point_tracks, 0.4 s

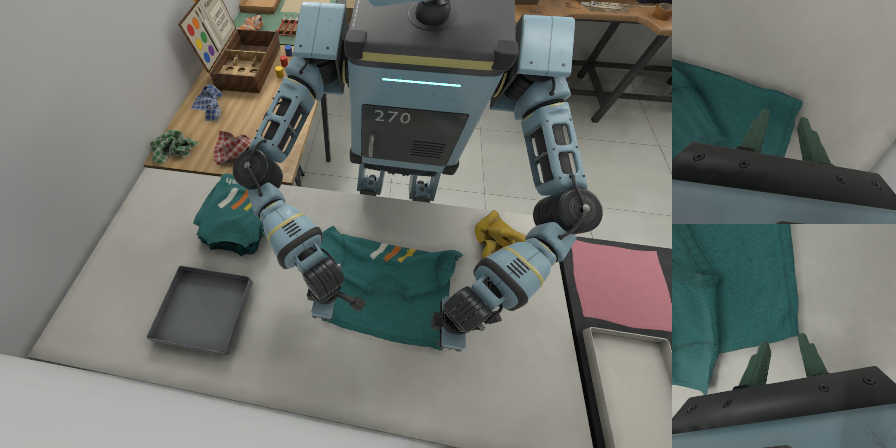R -22 225 888, 3 52 85, -20 84 -50, 38. L 274 283 843, 3 52 85, -18 84 -51, 40. Base. Camera 1741, -3 -52 -86
0: (324.7, 290.7, 0.785)
1: (329.3, 295.6, 0.902)
2: (324.8, 316.4, 0.873)
10: (454.1, 319.8, 0.741)
11: (440.7, 344.2, 0.828)
12: (441.0, 320.9, 0.858)
base: (0.000, 0.000, 0.000)

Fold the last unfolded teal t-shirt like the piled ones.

0: (326.1, 295.1, 0.816)
1: (330.4, 299.3, 0.933)
2: (326.1, 319.5, 0.903)
10: (449.0, 323.3, 0.771)
11: (436.7, 346.5, 0.858)
12: (437.1, 323.9, 0.888)
